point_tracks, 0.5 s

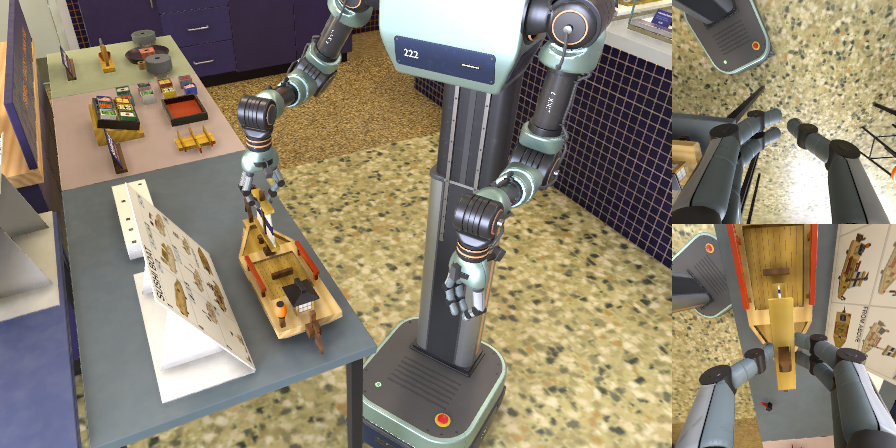R -183 -62 1432, -2 81 59, -91 23 -35, 17, tips 0 -17 145, 12 16 146, -12 17 146. L 255 173 1155, 2 80 59, 46 52 -72, 5, tips 0 12 146, 12 -10 146, -12 -11 146. Base. Camera 1024, -2 -81 -59
0: (258.9, 155.8, 1.361)
1: (268.5, 196.7, 1.438)
2: (254.5, 199.7, 1.425)
3: (0.000, -0.017, 0.145)
4: (0.012, 0.016, 0.146)
5: (-0.012, 0.017, 0.146)
10: (469.3, 263.7, 1.084)
11: (466.0, 313.3, 1.146)
12: (458.2, 305.4, 1.164)
13: (0.000, 0.012, 0.146)
14: (0.012, -0.010, 0.146)
15: (-0.012, -0.011, 0.146)
base: (0.000, 0.000, 0.000)

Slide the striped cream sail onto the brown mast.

0: (259.4, 158.3, 1.366)
1: (268.1, 199.0, 1.442)
2: (255.6, 201.8, 1.431)
10: (469.2, 263.6, 1.084)
11: (465.9, 313.2, 1.146)
12: (458.1, 305.3, 1.164)
15: (-0.012, -0.010, 0.146)
